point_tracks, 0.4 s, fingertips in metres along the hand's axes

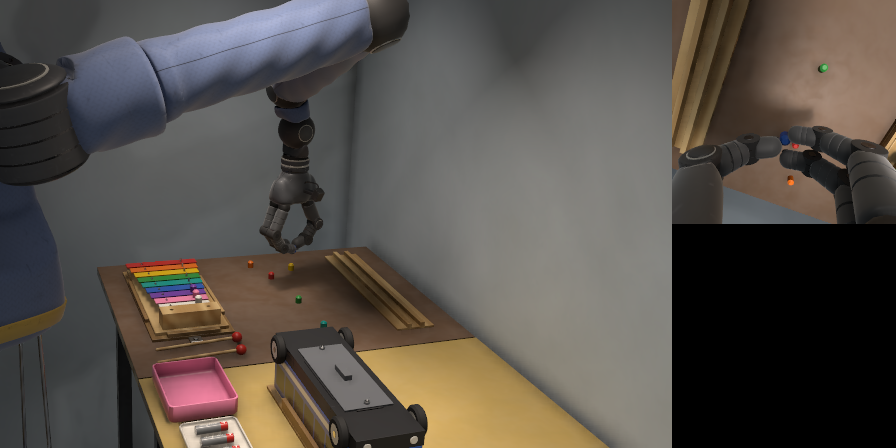R -96 55 1915, -6 95 31, -75 16 -64, 1, tips 0 -14 158, 15 14 160, -15 6 159. Base. Camera 719, 6 -95 -31
0: (292.8, 195.1, 1.878)
1: (294.4, 247.3, 1.922)
2: (286.6, 249.1, 1.908)
3 thumb: (0.000, -0.014, 0.158)
4 index: (0.015, 0.014, 0.160)
5 middle: (-0.015, 0.006, 0.159)
base: (0.000, 0.000, 0.000)

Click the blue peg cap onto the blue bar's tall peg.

0: (242.1, 201.0, 1.814)
1: (244.5, 255.1, 1.857)
2: (236.4, 256.8, 1.844)
3 thumb: (0.000, -0.012, 0.157)
4 index: (0.015, 0.011, 0.158)
5 middle: (-0.015, 0.005, 0.158)
